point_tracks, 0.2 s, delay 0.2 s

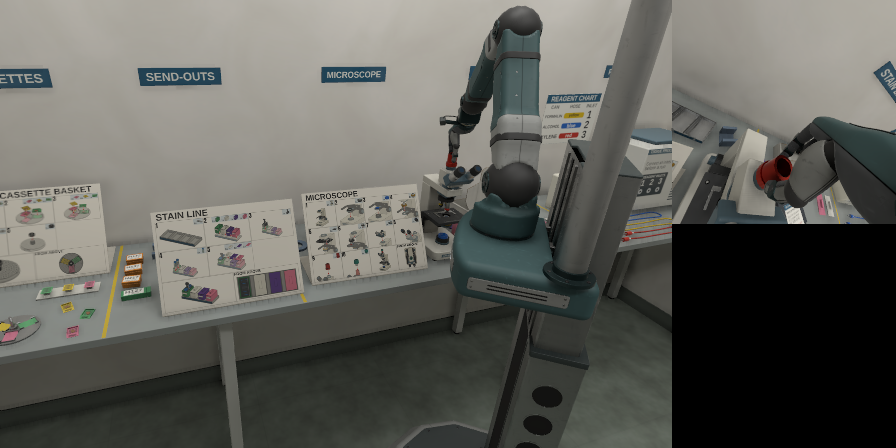R 404 -235 1505, -2 90 44, 7 -44 89, 19, tips 15 22 124, 15 68 125, 7 45 65. Base. Camera 796, 3 -90 -43
0: (456.5, 120.8, 1.452)
1: (452.6, 157.1, 1.488)
2: (450.6, 153.7, 1.523)
3: (0.015, 0.022, 0.124)
4: (0.015, 0.068, 0.125)
5: (0.007, 0.045, 0.065)
base: (0.000, 0.000, 0.000)

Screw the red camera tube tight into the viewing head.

0: (456.5, 120.8, 1.452)
1: (452.4, 156.7, 1.492)
2: (450.8, 154.1, 1.519)
3: (-0.006, 0.029, 0.124)
4: (0.034, 0.062, 0.126)
5: (0.007, 0.045, 0.068)
